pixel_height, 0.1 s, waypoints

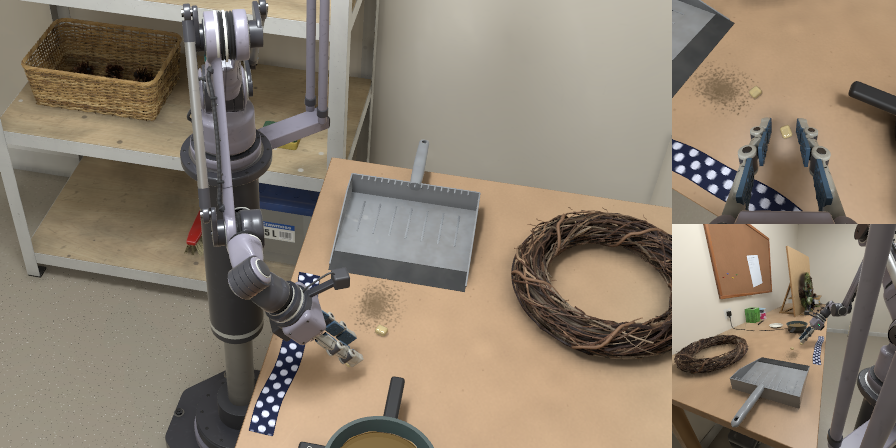R 50 1191 1013, 62 77 14, 22 0 -97, 34. Camera 1231, 2 68 74, 100 -3 0

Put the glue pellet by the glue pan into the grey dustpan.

R347353024500500499500
